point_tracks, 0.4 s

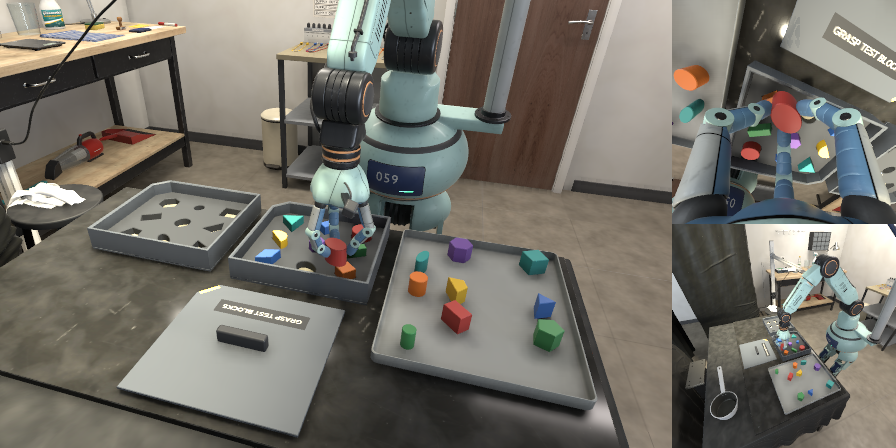R 2 35 767, -3 87 49, -93 -20 30, 32, tips 0 -23 146, 21 12 146, -21 12 146. Base. Camera 1280, 3 -86 -51
0: (339.1, 179.1, 0.708)
1: (350.7, 246.7, 0.759)
2: (322.3, 240.1, 0.775)
3: (0.000, -0.023, 0.146)
4: (0.021, 0.012, 0.146)
5: (-0.021, 0.012, 0.146)
base: (0.000, 0.000, 0.000)

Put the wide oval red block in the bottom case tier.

0: (307.5, 185.0, 0.754)
1: (315.3, 248.2, 0.806)
2: (298.0, 242.0, 0.821)
3: (0.000, -0.014, 0.142)
4: (0.009, 0.005, 0.141)
5: (-0.009, 0.006, 0.141)
